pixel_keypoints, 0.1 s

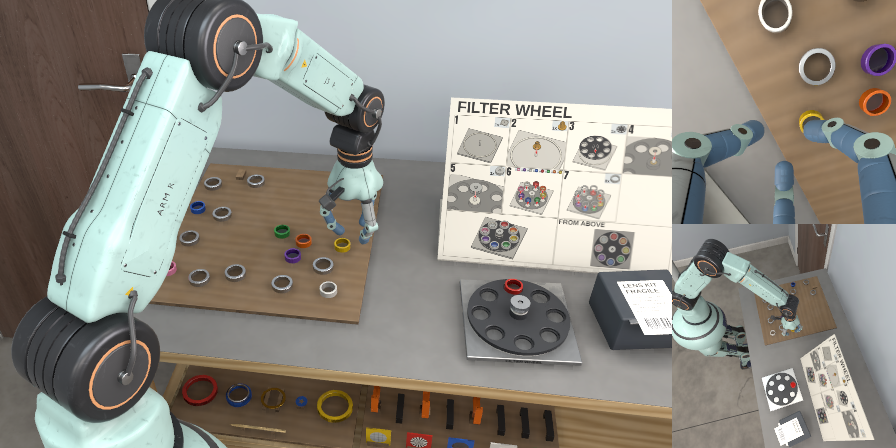R 36 7 1186, 3 78 62, -46 -54 70, 40, tips 0 -28 147, 25 14 146, -24 14 147. Base. Camera 829, -2 -78 -63

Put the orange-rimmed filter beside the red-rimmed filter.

R490417514499509516485485511t500500500i500500500m501499500 B500500500
